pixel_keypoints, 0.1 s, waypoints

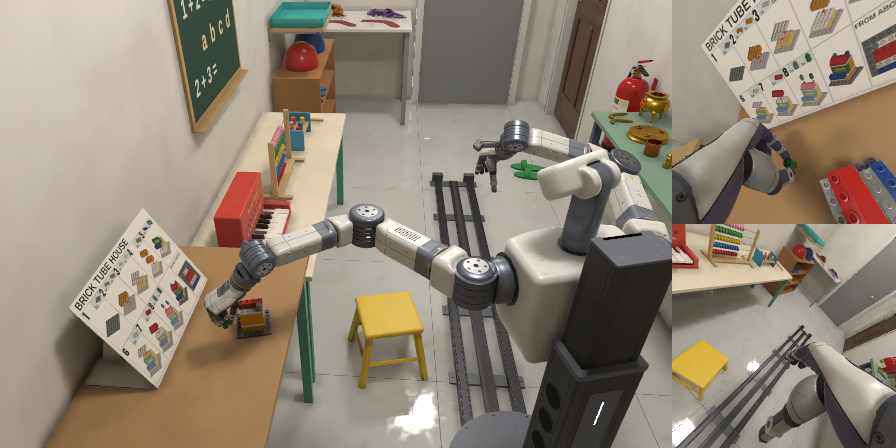R 477 -141 1693, 2 83 56, -18 -55 82, 96, tips 15 -12 123, 21 106 124, 4 106 125, -13 107 122, -28 104 102. L -292 255 1394, 2 83 56, 97 -16 20, 3, tips 15 -33 124, 16 -59 125, 6 -45 63, -10 -43 56, -22 -42 51. Base. Camera 1076, -2 -83 -56

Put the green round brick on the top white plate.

R653381500 L394566507402619505396620507t501489497i502511496m500500500r500501501l500500500 B501500500
